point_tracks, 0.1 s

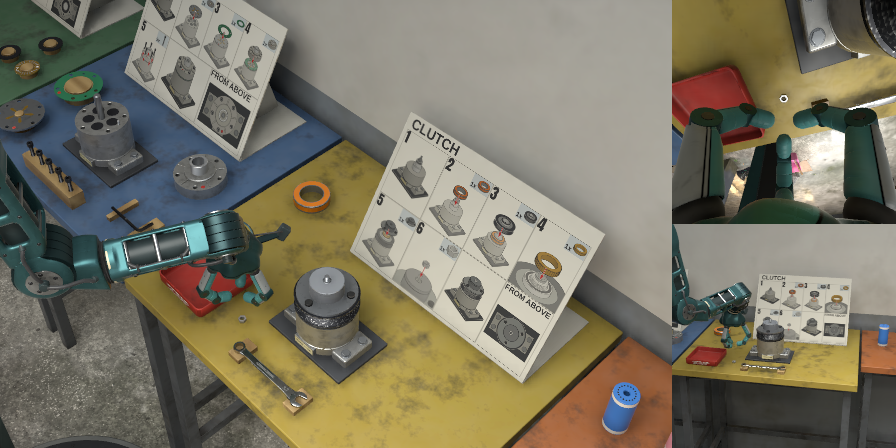R -168 124 1661, 0 69 72, -7 72 -69, 25, tips 0 -21 136, 18 10 136, -18 11 136. Camera 2177, 0 -69 -72
0: (233.8, 247.5, 1.574)
1: (240.8, 283.9, 1.676)
2: (237.3, 303.7, 1.645)
3: (0.000, -0.021, 0.136)
4: (0.018, 0.010, 0.136)
5: (-0.018, 0.011, 0.136)

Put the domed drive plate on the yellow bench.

0: (234.0, 247.8, 1.574)
1: (241.0, 283.9, 1.676)
2: (237.4, 304.3, 1.644)
3: (0.000, -0.022, 0.138)
4: (0.020, 0.011, 0.138)
5: (-0.020, 0.011, 0.138)
